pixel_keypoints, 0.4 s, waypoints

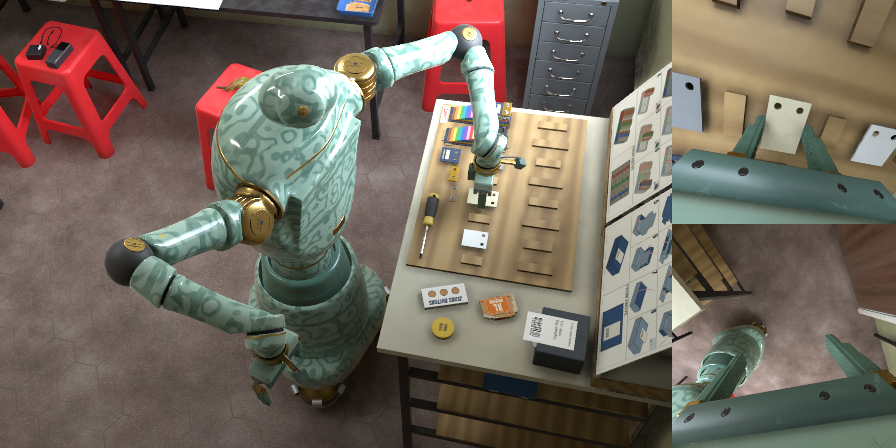R -113 320 1595, 9 57 82, -51 73 -45, 110. L 399 -77 2058, 9 57 82, -25 81 -54, 51. Base. Camera 1701, -9 -57 -82

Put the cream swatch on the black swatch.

R436689500 L650397497645453498648426496 B500500500
